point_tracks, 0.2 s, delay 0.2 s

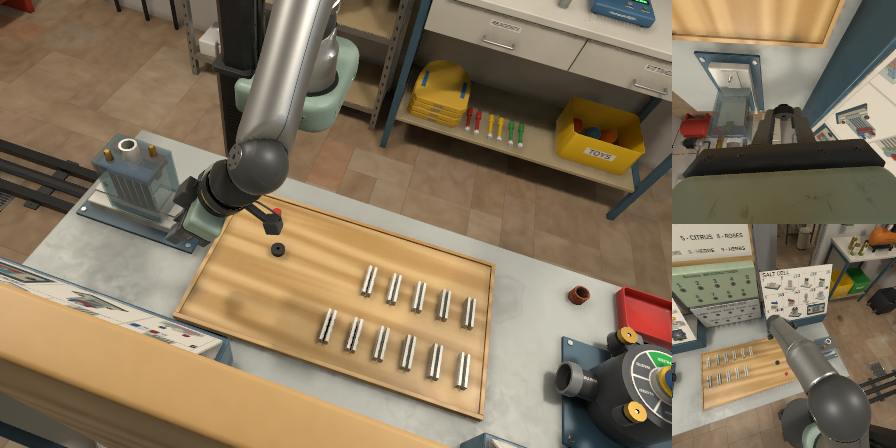R -251 6 693, -69 37 63, -12 80 -59, 27. Base. Camera 757, 13 -57 -81
0: (216.2, 196.5, 0.618)
1: (182.5, 215.3, 0.707)
2: (172.8, 238.9, 0.679)
base: (0.000, 0.000, 0.000)

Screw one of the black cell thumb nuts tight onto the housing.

0: (152.4, 170.8, 0.595)
1: (144.2, 183.0, 0.700)
2: (133.0, 189.4, 0.690)
